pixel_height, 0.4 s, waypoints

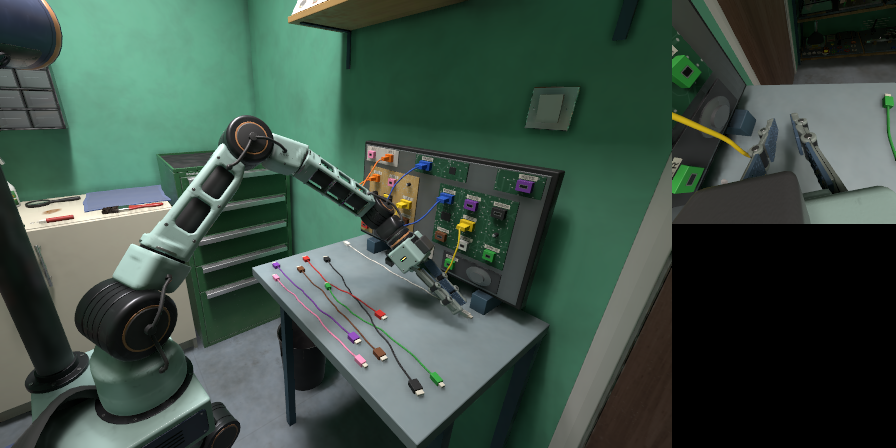R 289 432 607, 65 62 -44, -56 0 -83, 26. Base. Camera 488, 1 37 93, 100 -2 0

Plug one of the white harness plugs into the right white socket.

R462295052500500500500
